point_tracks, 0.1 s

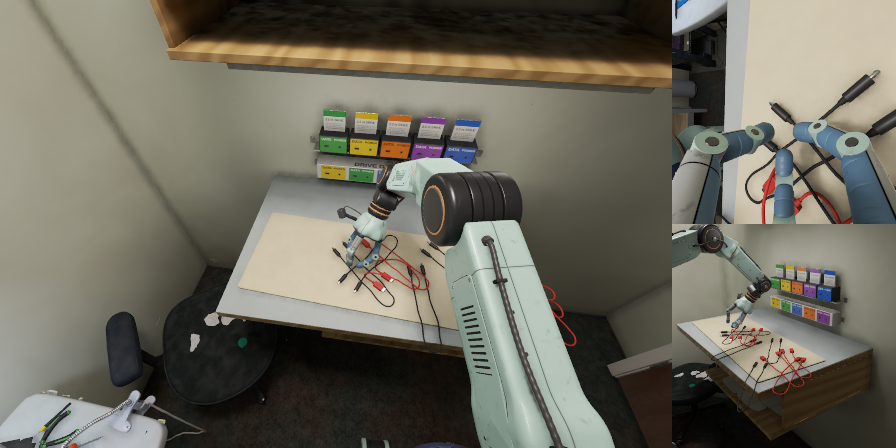R 50 105 795, -41 86 30, 51 -5 86, 22, tips 0 -19 146, 16 9 146, -16 10 146. Base. Head 8 50. Camera 1555, 0 -64 -77
0: (371.1, 223.6, 0.760)
1: (349.1, 261.1, 0.778)
2: (355.8, 258.6, 0.813)
3: (0.000, -0.019, 0.146)
4: (0.016, 0.009, 0.146)
5: (-0.016, 0.010, 0.146)
base: (0.000, 0.000, 0.000)
head: (0.141, 0.871)

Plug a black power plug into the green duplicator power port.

0: (369.5, 228.0, 0.769)
1: (346.4, 265.0, 0.777)
2: (352.7, 263.3, 0.814)
4: (0.017, 0.009, 0.147)
